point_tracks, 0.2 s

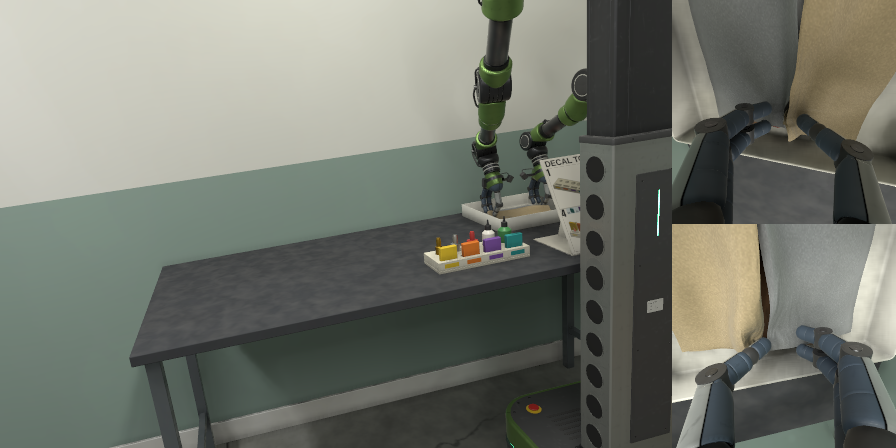R 783 -86 1930, 8 91 39, -23 -37 90, 27, tips 0 -23 145, 12 22 147, -12 21 147. L 586 -50 1888, 8 91 40, 24 37 -90, 27, tips 0 23 145, 12 -22 146, -12 -21 146. Base. Camera 1331, -12 -96 -25
0: (541.1, 170.8, 1.882)
1: (542.3, 202.6, 1.909)
2: (535.0, 198.6, 1.951)
3: (0.000, -0.023, 0.145)
4: (0.012, 0.022, 0.147)
5: (-0.012, 0.021, 0.147)
10: (492.1, 179.3, 1.840)
11: (494.0, 211.8, 1.867)
12: (487.6, 207.5, 1.909)
13: (0.000, 0.023, 0.145)
14: (0.012, -0.022, 0.146)
15: (-0.012, -0.021, 0.146)
base: (0.000, 0.000, 0.000)

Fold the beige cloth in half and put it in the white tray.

0: (541.4, 169.5, 1.879)
1: (542.2, 201.3, 1.908)
2: (534.8, 197.0, 1.950)
3: (0.000, -0.024, 0.145)
10: (492.1, 179.4, 1.838)
11: (493.3, 211.6, 1.871)
12: (486.8, 206.6, 1.912)
13: (0.000, 0.024, 0.146)
15: (-0.012, -0.022, 0.146)
